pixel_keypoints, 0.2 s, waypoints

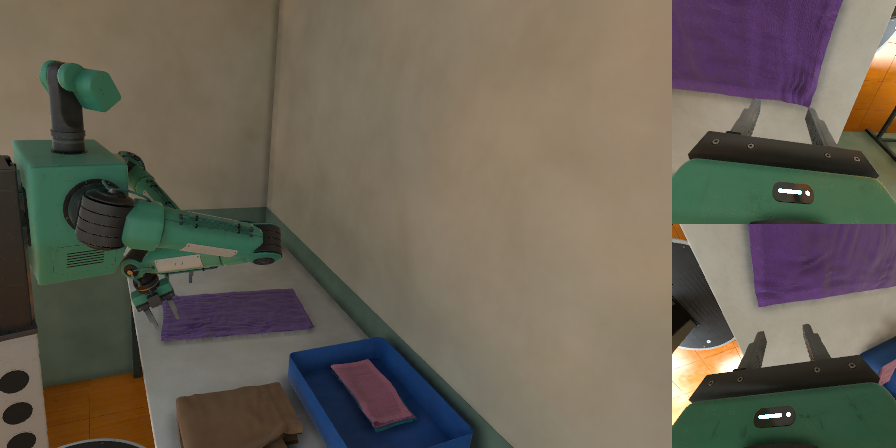R -511 288 1454, 24 86 46, 87 -40 29, 54. L -563 200 1732, -12 94 31, -94 0 -35, 67. Base. Camera 889, 11 -94 -32

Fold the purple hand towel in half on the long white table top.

R321591506326646507346632505 L347534502338581504356581500 B500500500
